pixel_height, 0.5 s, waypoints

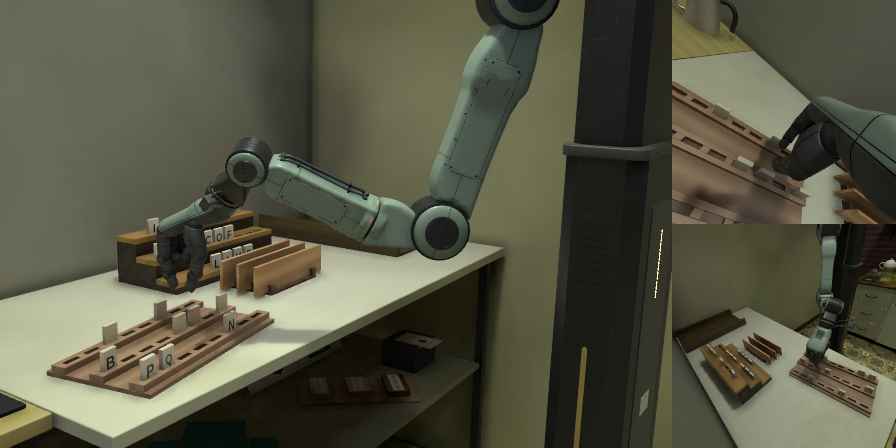R -273 377 1302, -5 100 3, -88 -6 47, 7, tips 19 38 149, 21 75 150, 8 52 90, -14 49 79. Base. Camera 477, 0 20 98, 100 -1 0

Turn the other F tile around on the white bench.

R181298077499498499499t500500500i500500500m499500499r500500500 B500500500
